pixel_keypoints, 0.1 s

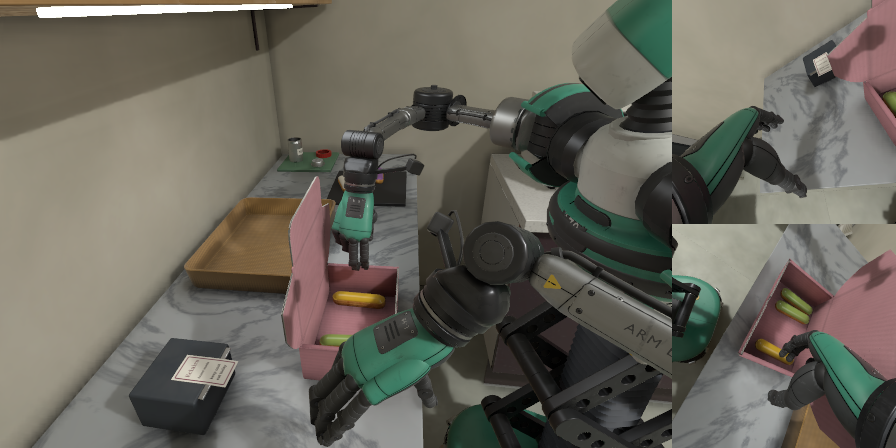R 62 54 819, 14 61 78, -28 78 -56, 56, tips 15 11 125, 24 82 126, 7 82 126, -10 41 65, -22 40 59. L 44 197 427, 5 87 49, 99 -9 7, 96, tips 15 12 123, 21 -106 124, 4 -106 125, -13 -107 122, -28 -104 102. Base. Camera 564, -5 -87 -48

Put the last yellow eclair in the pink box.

R527460574538495562526537564t500500500i500500500m500500500r500499500l500499500 L540642502591757501487776501 B500500500
